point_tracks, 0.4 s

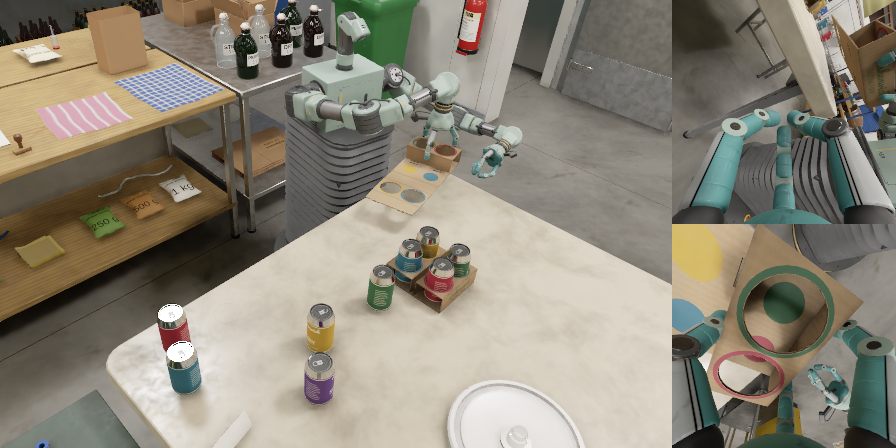R 351 -268 1926, -5 78 62, 52 -51 68, 107, tips 0 -71 146, 47 31 147, -48 31 147. L 548 -200 2102, -67 63 -39, -14 -63 -76, 9, tips 0 13 147, 11 -6 146, -11 -6 146. Base. Camera 2012, 5 -78 -63
0: (440.0, 116.7, 1.851)
1: (426.9, 155.0, 1.883)
2: (441.2, 140.0, 1.970)
3: (0.000, -0.071, 0.146)
4: (0.047, 0.031, 0.147)
5: (-0.048, 0.031, 0.147)
10: (494.4, 153.2, 2.149)
11: (477.3, 168.4, 2.091)
12: (476.9, 173.7, 2.113)
13: (0.000, 0.013, 0.147)
14: (0.011, -0.006, 0.146)
15: (-0.011, -0.006, 0.146)
base: (0.000, 0.000, 0.000)

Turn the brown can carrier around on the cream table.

0: (429.6, 114.3, 1.833)
1: (427.8, 153.7, 1.864)
2: (420.8, 137.3, 1.951)
3: (0.001, -0.053, 0.148)
4: (0.040, 0.013, 0.146)
5: (-0.044, 0.020, 0.147)
10: (494.5, 153.3, 2.149)
11: (477.3, 168.5, 2.090)
12: (476.9, 173.9, 2.113)
14: (0.012, -0.006, 0.146)
15: (-0.011, -0.007, 0.147)
